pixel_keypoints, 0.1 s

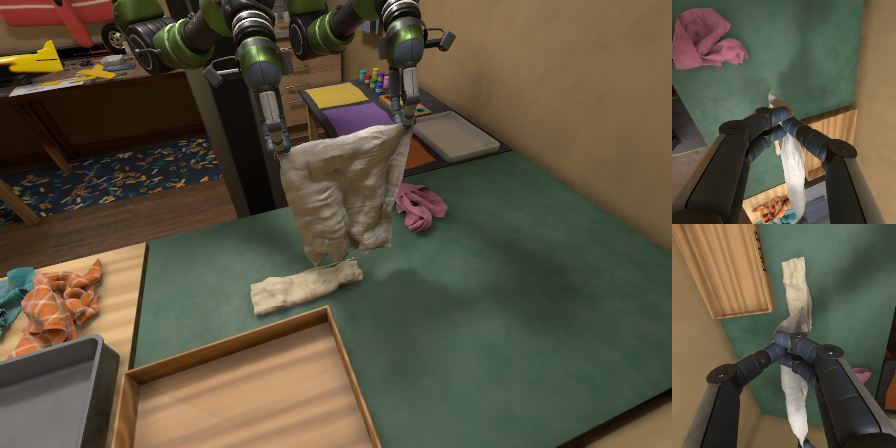R -95 -131 504, 13 87 47, -21 -43 88, 0, tips 0 -7 141, 12 -2 145, -12 -4 143. L 127 -190 551, 13 88 46, 6 46 -89, 0, tips 0 7 144, 12 -2 146, -12 -3 146. Base. Camera 600, -4 -71 -70

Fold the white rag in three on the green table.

R424263499442384500442381500t500517490i500484490m500488492 L567231500570345500567342500t500475485i500519489m500521488 B500500500
